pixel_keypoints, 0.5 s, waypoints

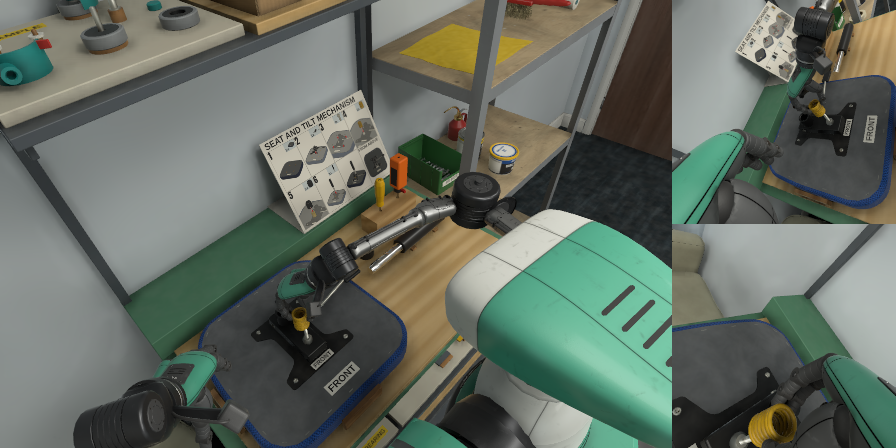R -82 201 962, 9 72 69, -95 -14 26, 28, tips 15 23 124, 24 66 126, 6 65 125, -10 43 56, -22 42 51. L -176 260 629, 7 71 70, -2 70 -71, 96, tips 15 12 123, 21 -106 124, 4 -106 125, -13 -107 122, -28 -104 102. Base. Camera 1027, -8 -72 -69

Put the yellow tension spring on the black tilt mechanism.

R460605538474653537460649532t502515497i499491498m500495498r500500500l501499501 L353705500 B500500500
